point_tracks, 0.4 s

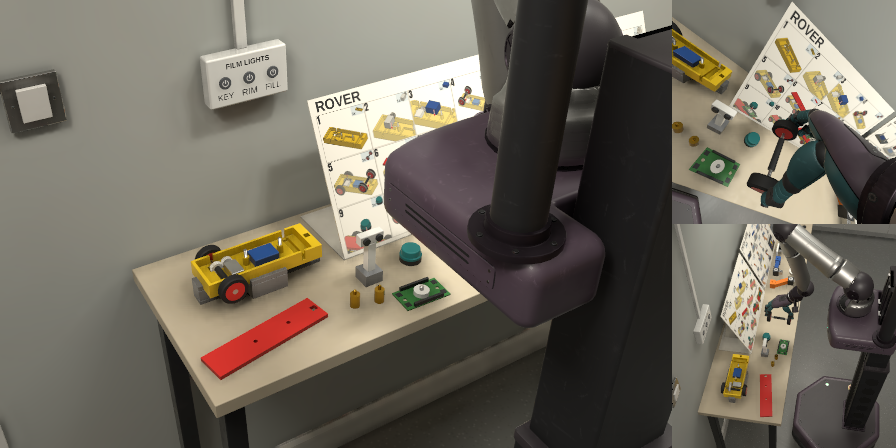R 187 -50 1311, 1 82 58, -47 -51 72, 96, tips 14 -17 120, 21 110 122, 4 109 124, -13 102 122, -28 102 103. Base. Camera 884, -1 -82 -57
0: (450.8, 131.1, 1.242)
1: (465.3, 210.4, 1.269)
2: (426.2, 177.7, 1.353)
3: (0.014, -0.017, 0.120)
4: (0.021, 0.110, 0.122)
5: (0.004, 0.109, 0.124)
6: (-0.013, 0.102, 0.122)
7: (-0.028, 0.102, 0.103)
base: (0.000, 0.000, 0.000)

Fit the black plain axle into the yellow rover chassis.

0: (372.9, 117.2, 1.237)
1: (390.3, 196.9, 1.264)
2: (353.9, 165.5, 1.347)
3: (0.014, -0.009, 0.122)
4: (0.020, 0.099, 0.125)
5: (0.004, 0.101, 0.125)
6: (-0.012, 0.102, 0.122)
7: (-0.028, 0.102, 0.104)
